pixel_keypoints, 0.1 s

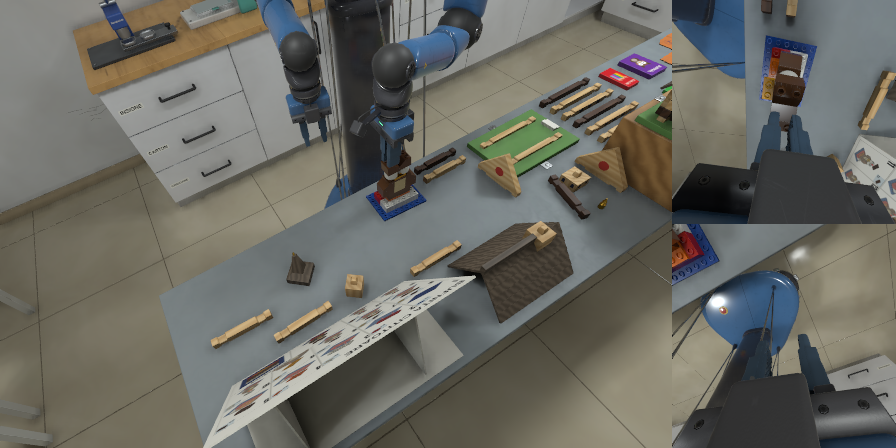R -53 -220 917, 11 59 80, -96 27 -7, 34. L 125 -152 829, 10 60 80, 45 69 -57, 13. Base. Camera 750, -11 -59 -80

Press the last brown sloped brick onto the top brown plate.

R470308499488366499468374499 L555332497558402500551392495 B500500500
